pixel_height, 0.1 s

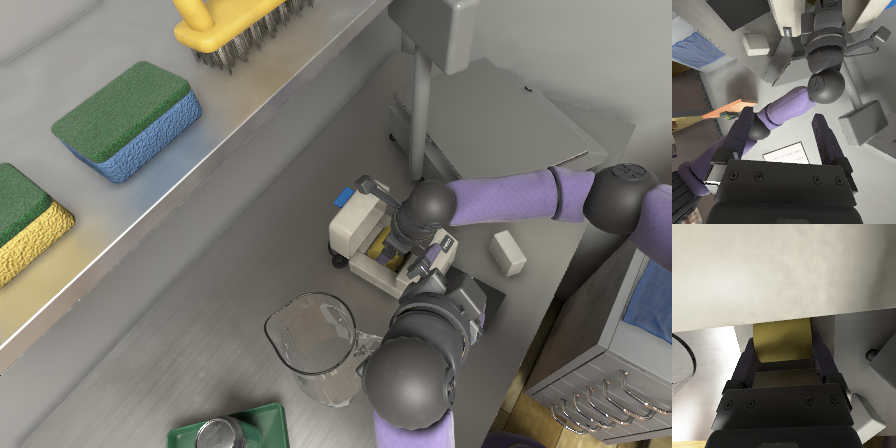R 24 616 346, -28 94 20, 59 0 81, 57. L 81 421 186, 37 60 71, -57 -46 68, 68. Camera 678, -10 84 54, 99 12 0

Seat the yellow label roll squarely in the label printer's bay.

R392245058500500500511 L453279257
